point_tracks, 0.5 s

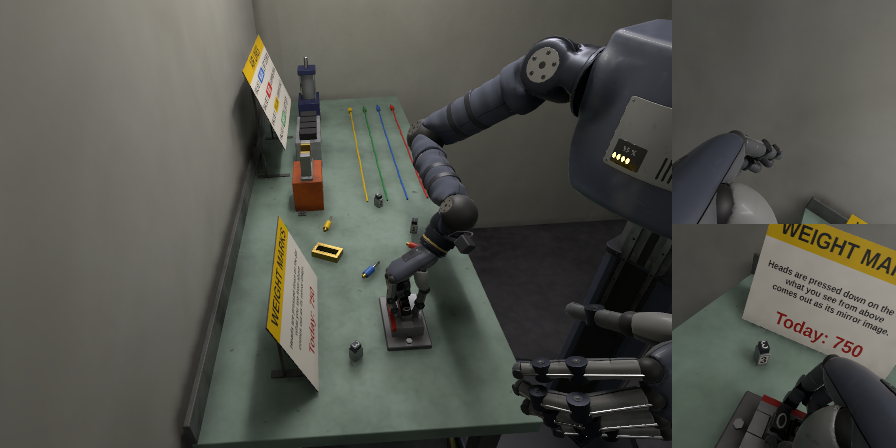R 142 177 851, 5 95 29, -100 6 -2, 9, tips 15 30 124, 15 63 125, 7 45 63, -10 43 56, -22 41 51. L 201 107 384, -65 1 76, 71 -35 62, 96, tips 15 12 123, 21 -106 124, 4 -106 125, -13 -107 122, -28 -104 102. Base. Camera 714, -4 -80 -60
0: (405.0, 255.0, 0.816)
1: (412.4, 309.9, 0.851)
2: (398.2, 310.8, 0.850)
3: (0.015, 0.030, 0.124)
4: (0.015, 0.063, 0.125)
5: (0.007, 0.045, 0.063)
6: (-0.010, 0.043, 0.056)
7: (-0.022, 0.041, 0.051)
10: (736.1, 374.9, 0.293)
11: (577.7, 310.7, 0.419)
12: (528.1, 377.0, 0.348)
13: (0.015, 0.012, 0.123)
14: (0.021, -0.106, 0.124)
15: (0.004, -0.106, 0.125)
16: (-0.013, -0.107, 0.122)
17: (-0.028, -0.104, 0.102)
base: (0.000, 0.000, 0.000)

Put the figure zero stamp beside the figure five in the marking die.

0: (399.5, 241.2, 0.809)
1: (411.8, 296.4, 0.846)
2: (390.5, 298.6, 0.843)
3: (0.015, 0.017, 0.124)
4: (0.015, 0.076, 0.125)
5: (0.007, 0.044, 0.068)
6: (-0.010, 0.041, 0.059)
7: (-0.022, 0.040, 0.053)
10: (736.1, 375.0, 0.293)
11: (577.7, 310.7, 0.419)
12: (528.0, 377.1, 0.348)
